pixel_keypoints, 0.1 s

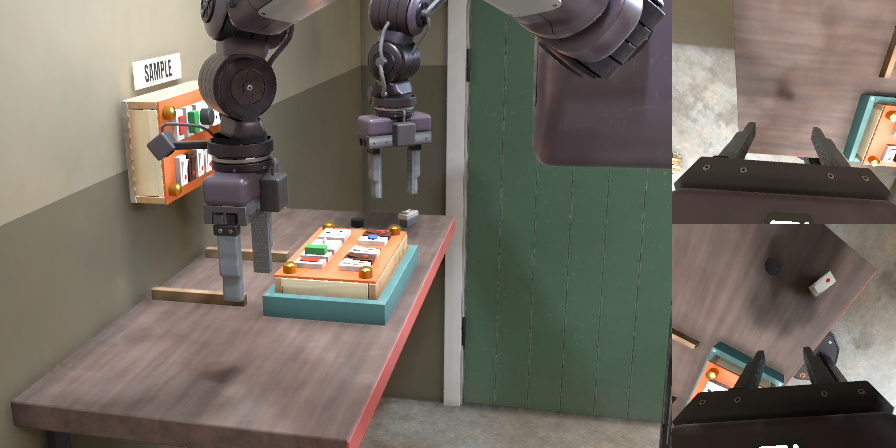R 96 -59 1392, 2 96 28, 92 -12 36, 54. L -96 56 925, 3 96 28, 26 -28 92, 80. Base. Camera 432, -3 -96 -28

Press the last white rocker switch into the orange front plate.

R563338539547447533579437544 L406415500 B500500500
